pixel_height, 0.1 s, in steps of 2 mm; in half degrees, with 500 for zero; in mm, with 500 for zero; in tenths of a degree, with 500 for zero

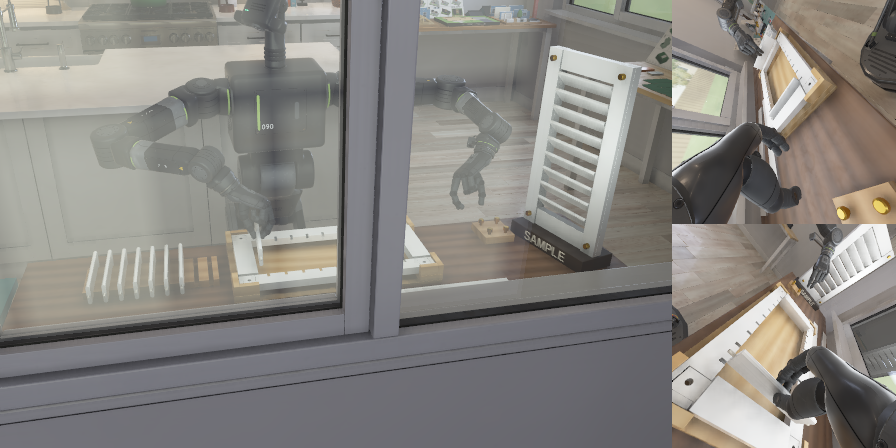R -192 764 1474, 9 98 -19, 97 -5 22, 5, tips 15 38 125, 23 58 125, 7 57 125, -10 42 57, -22 42 51. L 384 747 1639, 16 91 -39, 92 0 39, 53, tips 15 -13 124, 24 -81 126, 6 -81 125, -10 -40 66, -22 -39 59. Base. Camera 1653, 1 45 89, 100 -1 0

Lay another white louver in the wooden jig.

R278230445500500497495t502517493i499492497m499491496r500502499l501499501 L469202453500500500501t500500500i500500500m500500500r500501499l501500500
